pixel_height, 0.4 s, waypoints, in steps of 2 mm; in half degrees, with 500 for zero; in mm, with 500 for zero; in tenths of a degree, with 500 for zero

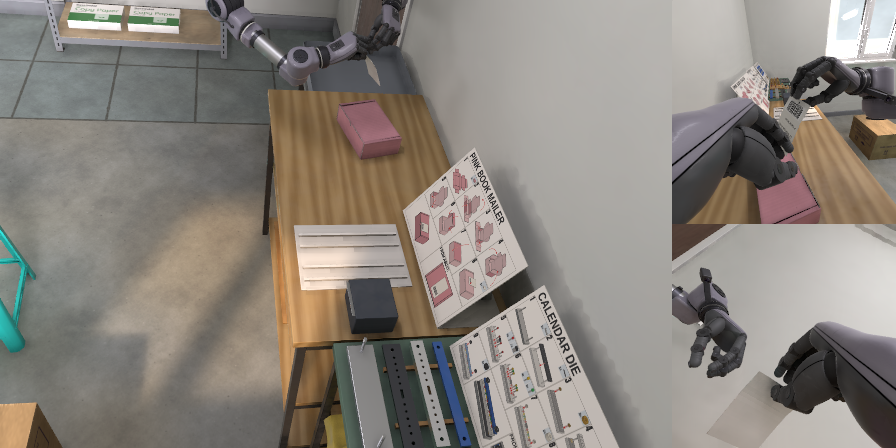R 220 917 1558, 82 47 33, 43 -88 18, 10, tips 15 34 124, 22 59 125, 5 60 125, -11 40 66, -27 38 60. L 248 954 1677, -48 80 -35, -33 21 92, 11, tips 15 -34 124, 22 -60 125, 5 -60 125, -11 -40 66, -27 -38 60. Base. Camera 2039, 10 73 67, 99 -14 0

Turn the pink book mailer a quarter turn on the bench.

R362063541500500500501t500500500i500500500m500500500r500500499l500500500 L368054523500500500501t500501500i500500500m500499500r500500500l500500500 B500500500
